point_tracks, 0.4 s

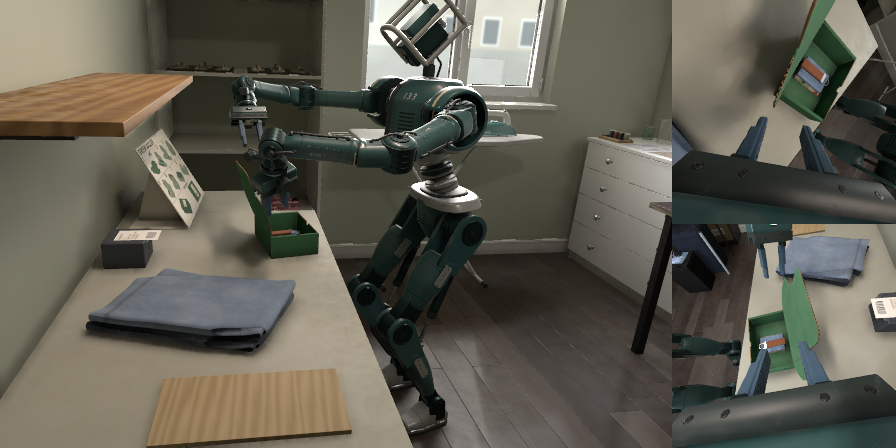R -258 -254 1601, 21 92 -34, -93 8 -35, 40. L -160 -47 1382, -4 70 72, 75 -45 49, 46. Base. Camera 600, 4 -94 -33
0: (246.2, 108.9, 1.642)
1: (261.4, 141.1, 1.611)
2: (242.2, 141.6, 1.590)
10: (273.5, 171.1, 1.296)
11: (285.3, 200.2, 1.398)
12: (265.5, 211.0, 1.366)
base: (0.000, 0.000, 0.000)

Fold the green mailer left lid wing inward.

0: (246.2, 108.9, 1.642)
1: (261.5, 141.1, 1.612)
2: (242.3, 141.6, 1.591)
10: (260.3, 171.0, 1.276)
11: (276.1, 198.9, 1.378)
12: (255.9, 208.0, 1.358)
